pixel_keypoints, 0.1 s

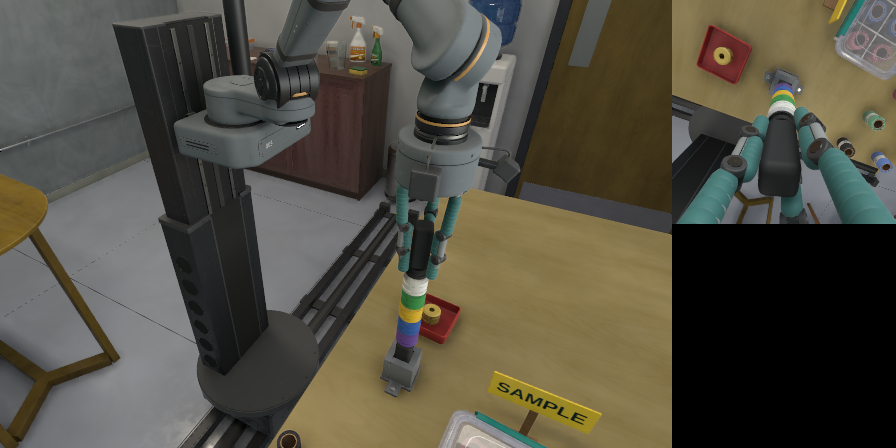R 125 55 590, 0 82 57, 59 46 -66, 33. Camera 654, 0 -82 -57

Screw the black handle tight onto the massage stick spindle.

R592450500577540502587570495
